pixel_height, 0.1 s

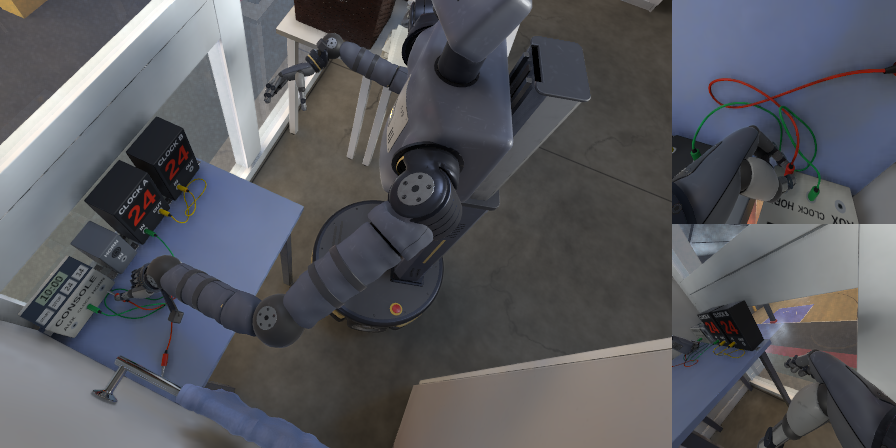R -70 961 845, -17 58 -80, -98 0 20, 96, tips 15 -12 123, 21 106 124, 4 106 125, -13 107 122, -28 104 102. L -441 1010 240, -90 36 -26, -21 -86 -46, 1, tips 15 -35 125, 16 -59 127, 6 -44 66, -10 -42 58, -21 -41 53. Base. Camera 1052, 8 91 41, 100 -9 0

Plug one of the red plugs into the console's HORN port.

R285102091t500500500 L119293043499501499499t500492498i501508498m500500501r500500500l500500500 B500500500
